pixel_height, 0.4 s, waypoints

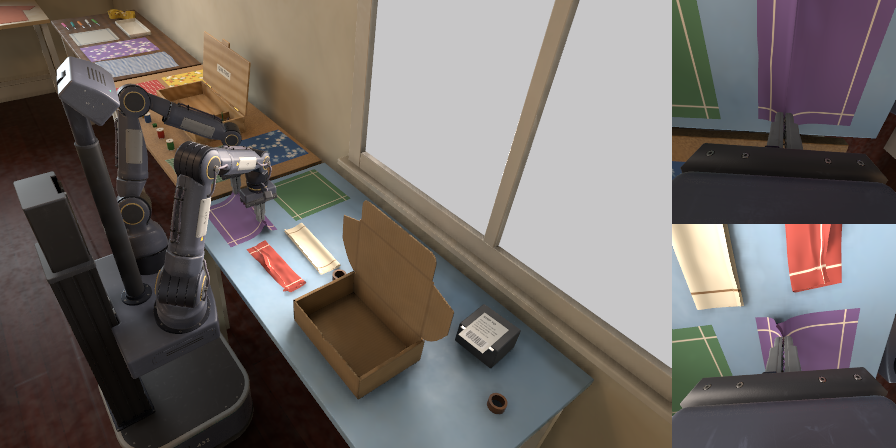R -222 1018 1278, 0 100 0, -83 0 -56, 2. L -327 1018 1433, 0 100 0, -83 0 -56, 2. Base. Camera 1070, 2 63 78, 100 -3 0

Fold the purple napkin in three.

R260206094500500500501 L236179094500500500501 B500500500
